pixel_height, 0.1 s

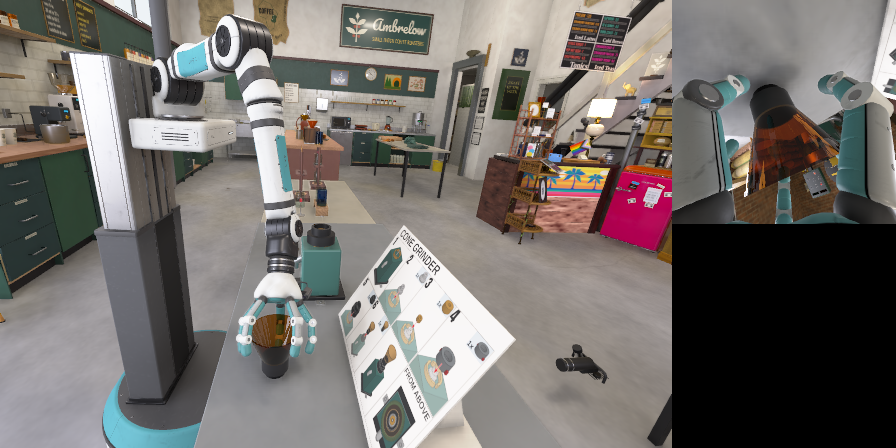R -98 457 520, 3 79 -61, 3 -61 -79, 129, tips 0 -72 146, 68 -22 147, 43 59 146, -42 58 146, -68 -23 147. Base. Camera 521, 2 33 94, 100 -6 0

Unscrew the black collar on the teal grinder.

R274343069500500500501t500500500i500500500m500500500r500500500l500500500 B500500500
